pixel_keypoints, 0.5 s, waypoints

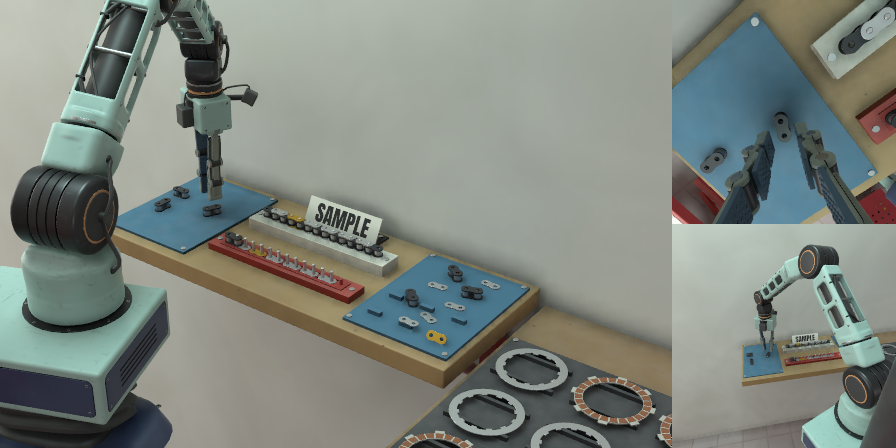R -232 -72 2070, 0 89 46, 49 40 -78, 26. Base. Camera 1846, 0 -89 -47

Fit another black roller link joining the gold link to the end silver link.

R373378509372459509380473509 B500500500
